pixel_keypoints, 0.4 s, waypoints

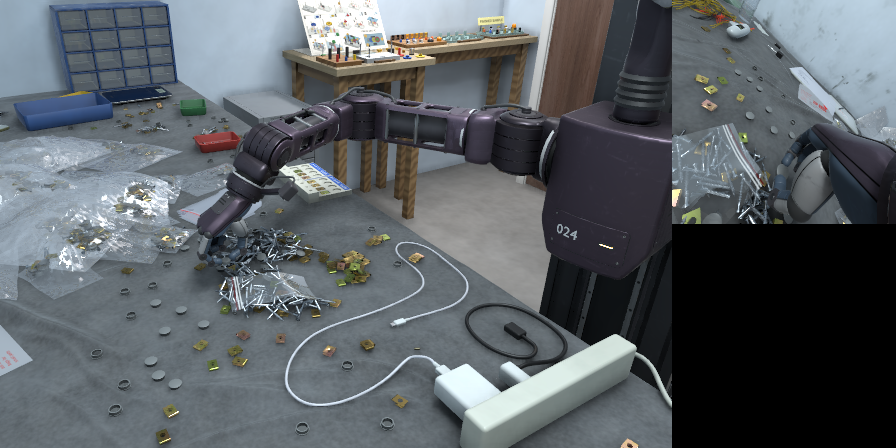R -182 64 902, 0 89 45, -83 25 -50, 6, tips 14 25 90, 15 50 92, 6 37 58, -8 35 51, -18 34 46. Base. Camera 512, 1 -89 -45

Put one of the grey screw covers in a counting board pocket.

R413405650422493638411497644t500503499i500497499m500500500r500500499l500500500 B500500500
